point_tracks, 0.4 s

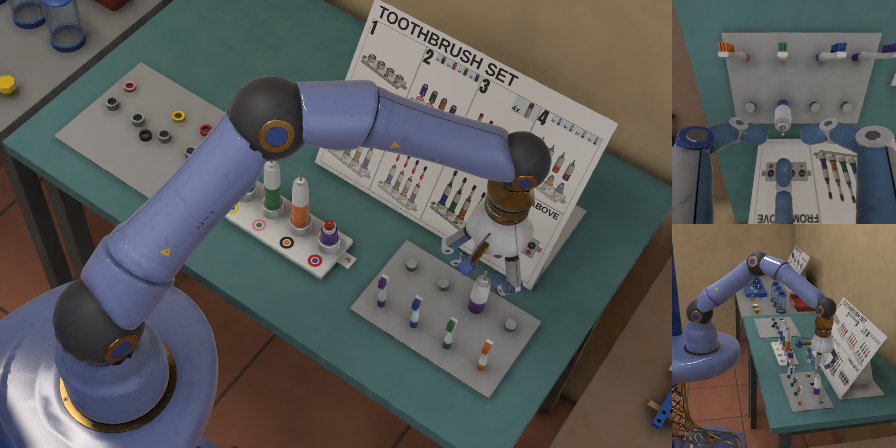R 220 64 1450, -4 57 82, -41 -76 50, 38, tips 0 -27 132, 23 13 132, -24 13 133. Base. Camera 2186, 4 -57 -82
0: (501.1, 220.0, 1.351)
1: (495.9, 282.6, 1.435)
2: (476.6, 251.4, 1.464)
3: (0.000, -0.027, 0.132)
4: (0.023, 0.013, 0.132)
5: (-0.024, 0.013, 0.133)
base: (0.000, 0.000, 0.000)

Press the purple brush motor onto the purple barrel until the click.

0: (495.8, 238.6, 1.385)
1: (490.9, 298.3, 1.470)
2: (472.6, 268.2, 1.498)
3: (0.000, -0.025, 0.132)
4: (0.022, 0.013, 0.132)
5: (-0.022, 0.013, 0.133)
